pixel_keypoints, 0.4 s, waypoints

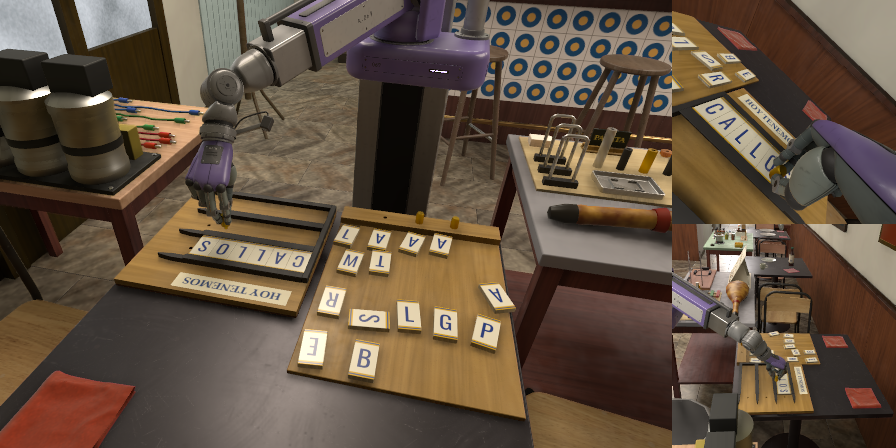R -211 -18 826, -2 82 57, -9 56 -82, 8, tips 15 36 121, 23 59 122, 6 59 123, -8 28 64, -17 31 56. Base. Camera 545, 3 -82 -57

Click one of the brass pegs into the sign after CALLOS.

R352406486366489482359497491t501515494i499495499m500491496r500500499l501500501 B500500500
